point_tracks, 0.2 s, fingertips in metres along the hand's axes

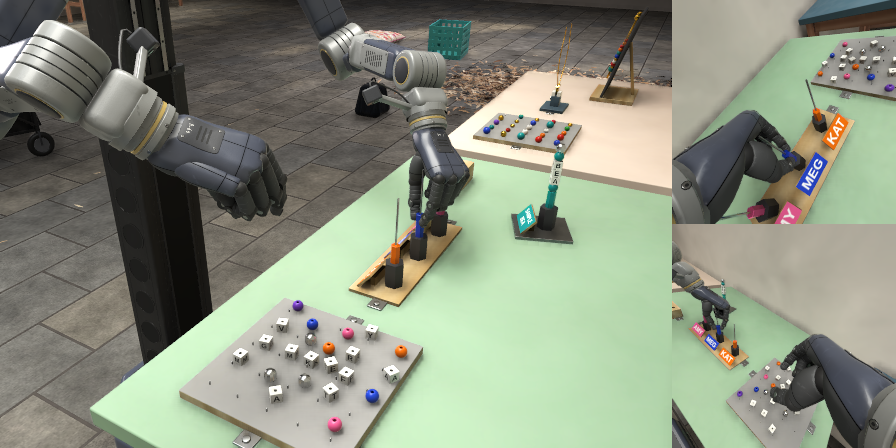R -91 -20 644, 20 64 74, 97 -5 -22, 18, tips 15 24 125, 15 70 126, 6 43 75, -10 40 66, -22 39 60. L 137 -12 918, -19 90 40, -47 -44 77, 3, tips 16 -33 124, 16 -56 126, 7 -45 62, -10 -43 56, -22 -42 51. Base. Camera 487, 0 -88 -47
0: (216.6, 124.2, 0.555)
1: (238.8, 206.6, 0.648)
2: (270.3, 204.7, 0.640)
3 thumb: (0.015, 0.024, 0.125)
4 index: (0.015, 0.070, 0.126)
5 middle: (0.006, 0.043, 0.075)
6 ring: (-0.010, 0.040, 0.066)
7 little: (-0.022, 0.039, 0.060)
10: (439.7, 144.3, 0.871)
11: (416.4, 212.5, 0.927)
12: (424.5, 218.5, 0.910)
13 thumb: (0.016, -0.033, 0.124)
14 index: (0.016, -0.056, 0.126)
15 middle: (0.007, -0.045, 0.062)
16 ring: (-0.010, -0.043, 0.056)
17 little: (-0.022, -0.042, 0.051)
base: (0.000, 0.000, 0.000)

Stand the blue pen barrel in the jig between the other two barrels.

0: (216.8, 124.3, 0.555)
1: (238.8, 206.8, 0.648)
2: (270.5, 204.9, 0.640)
6 ring: (-0.010, 0.040, 0.067)
7 little: (-0.020, 0.039, 0.060)
10: (438.9, 149.5, 0.875)
11: (416.2, 217.4, 0.930)
12: (423.4, 222.8, 0.915)
13 thumb: (0.016, -0.041, 0.122)
14 index: (0.017, -0.048, 0.123)
15 middle: (0.007, -0.045, 0.063)
17 little: (-0.021, -0.042, 0.051)
